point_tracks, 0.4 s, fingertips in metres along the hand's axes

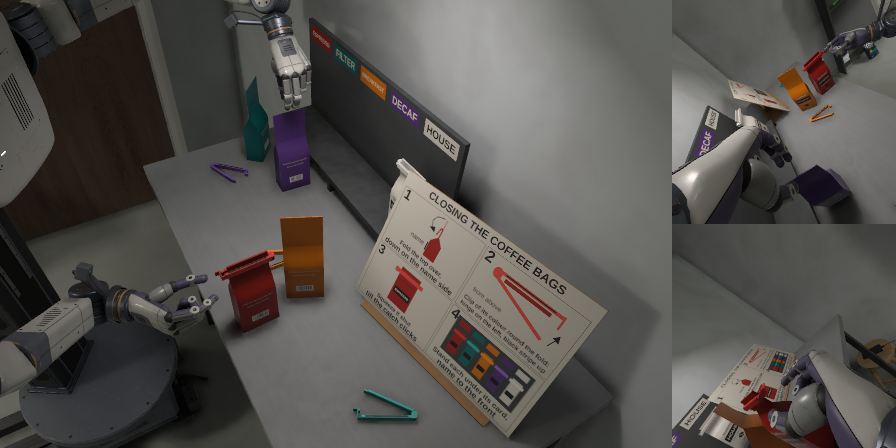R -241 122 924, 86 -41 31, 51 61 -60, 22, tips 15 21 125, 15 73 125, 7 44 74, -10 40 66, -21 40 59. L -115 -295 1184, 0 70 71, -43 -64 64, 27, tips 15 -26 124, 24 -68 125, 7 -68 125, -10 -40 66, -21 -39 60. Base. Camera 891, 1 -71 -71
0: (141.2, 319.8, 0.888)
1: (200.5, 281.3, 0.937)
2: (208.6, 297.0, 0.912)
3 thumb: (0.015, 0.021, 0.125)
4 index: (0.015, 0.073, 0.125)
5 middle: (0.007, 0.044, 0.074)
6 ring: (-0.010, 0.040, 0.066)
7 little: (-0.021, 0.040, 0.059)
10: (282.7, 50.4, 1.098)
11: (282.8, 93.7, 1.199)
12: (290.1, 103.4, 1.169)
13 thumb: (0.015, -0.026, 0.124)
14 index: (0.024, -0.068, 0.125)
15 middle: (0.007, -0.068, 0.125)
16 ring: (-0.010, -0.040, 0.066)
17 little: (-0.021, -0.039, 0.060)
base: (0.000, 0.000, 0.000)

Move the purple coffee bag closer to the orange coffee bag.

0: (141.3, 320.2, 0.888)
1: (200.6, 281.6, 0.937)
2: (208.7, 297.5, 0.912)
4 index: (0.015, 0.073, 0.126)
5 middle: (0.006, 0.043, 0.074)
6 ring: (-0.010, 0.040, 0.065)
7 little: (-0.021, 0.040, 0.060)
10: (283.8, 53.3, 1.105)
11: (283.8, 96.7, 1.203)
12: (290.4, 105.5, 1.176)
13 thumb: (0.015, -0.029, 0.124)
14 index: (0.024, -0.064, 0.125)
15 middle: (0.007, -0.064, 0.125)
